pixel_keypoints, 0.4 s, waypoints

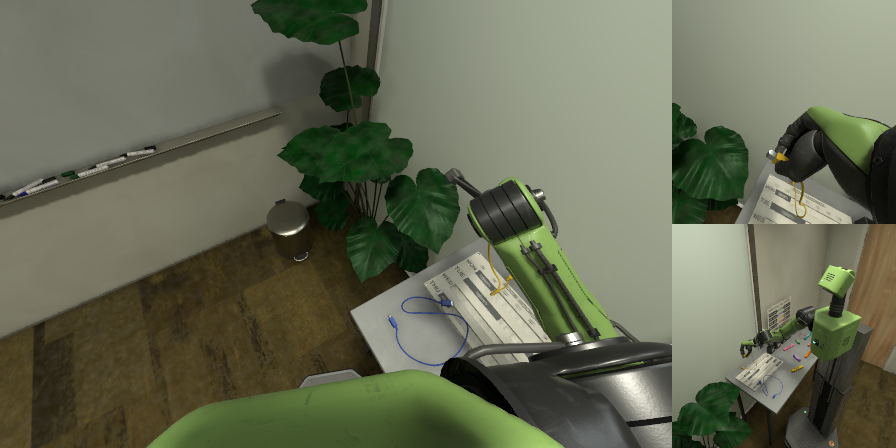R 300 -32 579, 0 26 97, 83 -53 14, 7, tips 14 35 124, 23 57 125, 5 57 125, -10 43 55. Base. Head -9 57. Camera 845, 0 -54 -84

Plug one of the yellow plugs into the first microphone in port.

R680441499640479500648471498t502520493i498491497m500490495r500500501 B500500446 E501500
